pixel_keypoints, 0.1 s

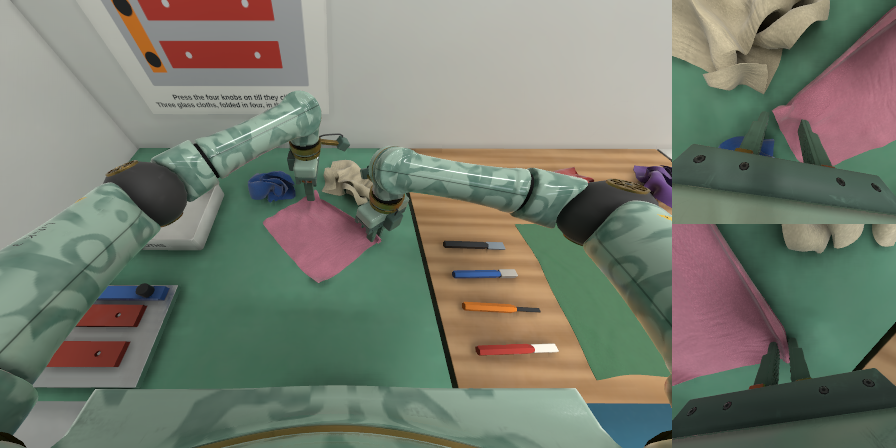R 97 26 566, -3 59 81, 81 -46 37, 14. L -66 -94 608, 1 57 82, -4 82 -57, 42. Base. Head 0 55. Camera 1291, 0 -57 -82

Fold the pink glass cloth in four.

R547468504533518506541510501 L471399522 B500500500 E499500
